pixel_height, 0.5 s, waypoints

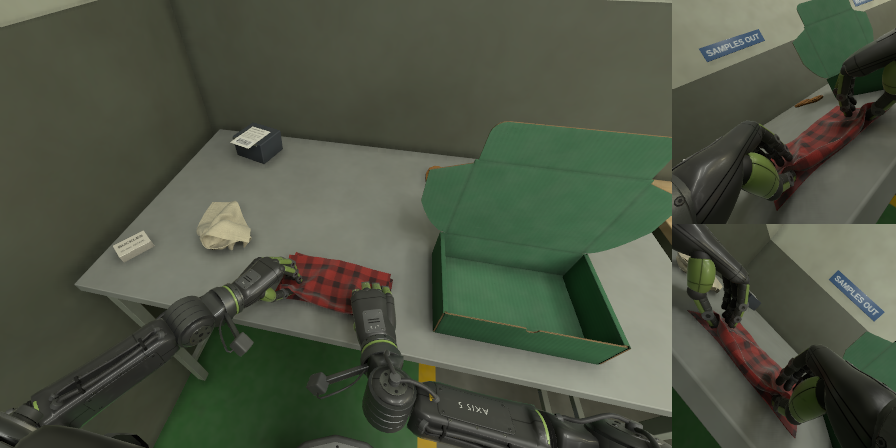R 56 571 302, 5 82 57, -12 -56 82, 13, tips 15 31 124, 21 60 126, 4 59 125, -13 61 122, -27 72 110. L -96 574 354, 46 81 35, -46 56 -69, 13, tips 15 -32 124, 21 -60 126, 4 -60 125, -13 -60 122, -29 -63 110. Base. Head 12 47. Camera 596, 0 73 68, 100 0 0

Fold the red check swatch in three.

R362304026500500500507t500498500i500504500m500506500r500504500l500495499 L291283024500500500508t500504500i500495499m500496500r500495499l501496499 B500500500
